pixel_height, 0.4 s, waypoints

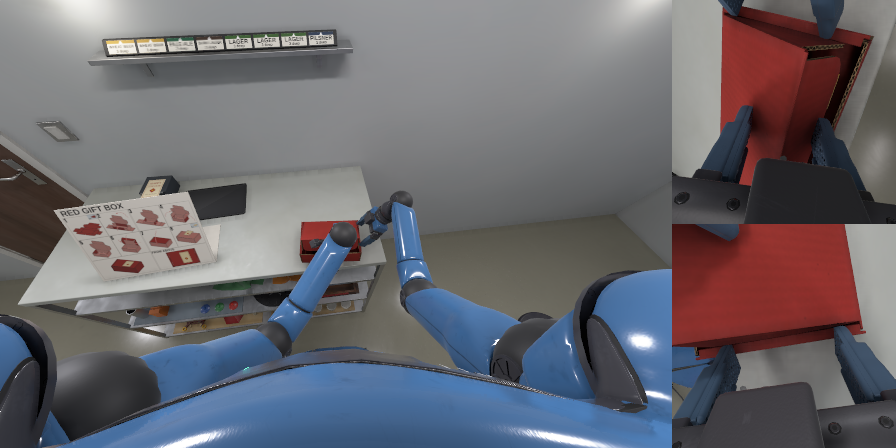R 105 767 480, -51 86 -2, -4 -1 100, 89. L 14 727 427, -3 89 46, 4 46 -89, 56. Base. Head -4 56. Camera 851, 0 83 56, 100 0 0

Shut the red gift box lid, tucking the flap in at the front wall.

R361234074500500499501 L339245106496501499499 B500500500
